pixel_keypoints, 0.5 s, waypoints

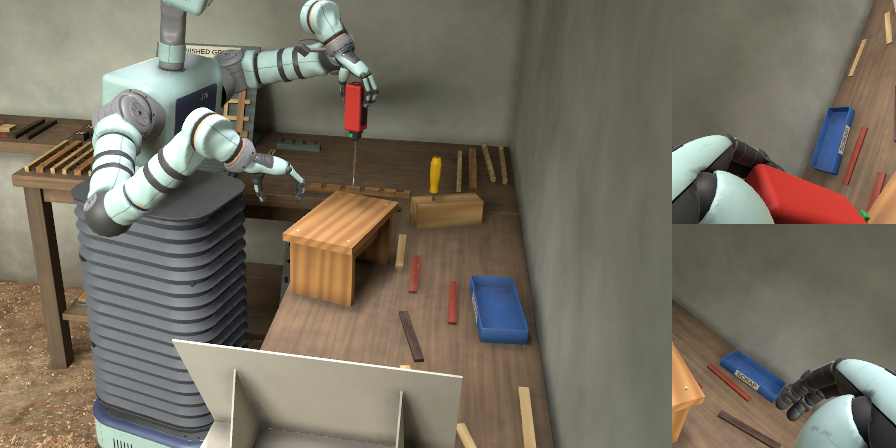R -108 -56 1486, 13 71 69, 99 -13 -5, 53, tips 13 7 105, 18 72 106, 4 72 105. L 47 -281 1761, 3 87 49, -85 -24 47, 37, tips 12 -14 104, 17 -63 105, 4 -64 105. Base. Camera 893, 2 -91 -41

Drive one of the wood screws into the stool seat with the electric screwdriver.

R432383500423459500463451500t500500500m500501500 L509275401509354404518363398t500488498i501508499m499504499 B500500500
